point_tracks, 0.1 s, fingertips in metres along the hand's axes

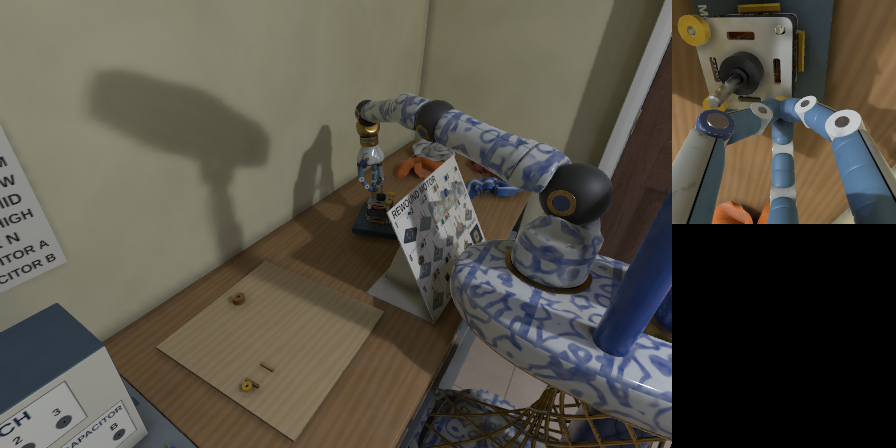R 126 -126 1261, 12 88 46, -66 -28 70, 0, tips 0 -10 147, 6 0 145, -5 2 145. Base. Camera 681, 0 -85 -53
0: (369.2, 152.1, 1.206)
1: (374.0, 186.7, 1.254)
2: (369.8, 185.5, 1.268)
3 thumb: (0.000, -0.010, 0.147)
4 index: (0.006, 0.000, 0.145)
5 middle: (-0.005, 0.002, 0.145)
base: (0.000, 0.000, 0.000)

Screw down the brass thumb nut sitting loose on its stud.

0: (369.2, 155.2, 1.212)
1: (373.1, 190.0, 1.257)
2: (371.2, 188.0, 1.275)
3 thumb: (0.000, -0.002, 0.144)
4 index: (-0.003, -0.001, 0.142)
5 middle: (0.002, -0.002, 0.142)
